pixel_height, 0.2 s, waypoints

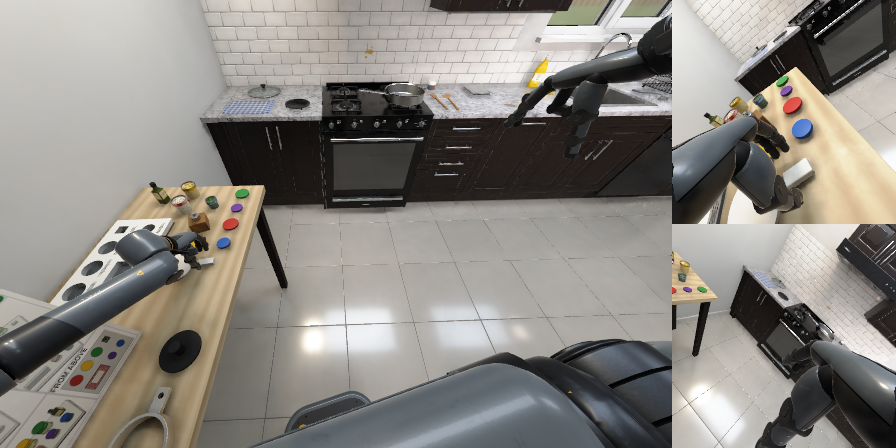R 366 189 388, 0 100 0, -27 0 96, 96, tips 17 -13 122, 29 106 123, 6 107 125, -13 41 67. L -436 603 403, 1 100 1, 19 1 -98, 54, tips 17 -12 124, 27 -82 125, 6 -82 124, -13 -40 67. Base. Camera 647, 0 74 67, 100 0 0

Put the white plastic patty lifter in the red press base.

R539133458t500500500r500500500 L199256044501502500490t500495500i500505500m500505500r500500500
